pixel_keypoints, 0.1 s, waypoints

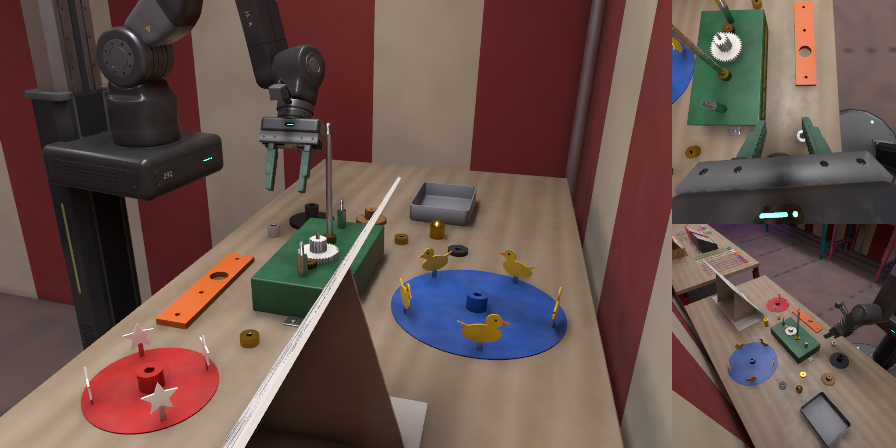R -91 -71 1017, -11 99 -13, -98 -8 21, 50. Base. Camera 426, -1 -93 -38

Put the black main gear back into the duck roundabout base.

R470354561477441546443437547 B500501500
